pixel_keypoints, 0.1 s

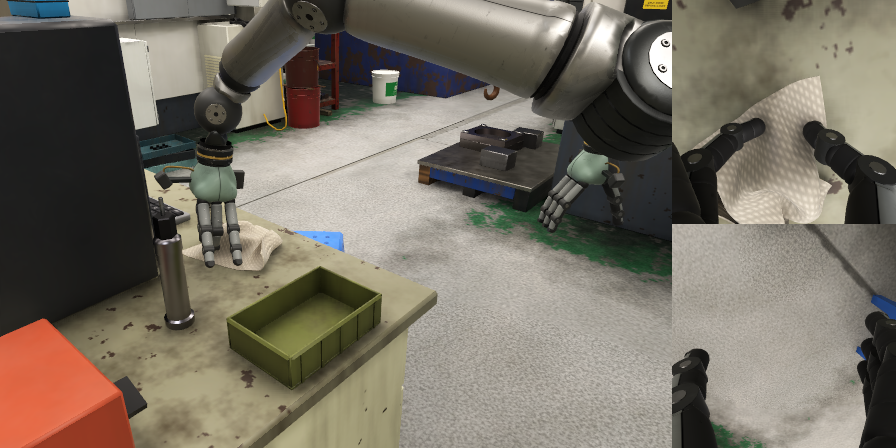R 505 -10 1033, 0 90 43, -100 3 -6, 126, tips 0 -75 145, 23 74 147, 0 74 147, -23 74 147. L -229 30 906, -16 92 36, -46 -39 80, 32, tips 0 26 145, 23 -101 131, 0 -24 146, -23 -101 131. Camera 1145, 0 -90 -43

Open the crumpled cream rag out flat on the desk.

R757408500778490500709493500 L377432503369516505376536500t500500500i500498498m500500500r500498498
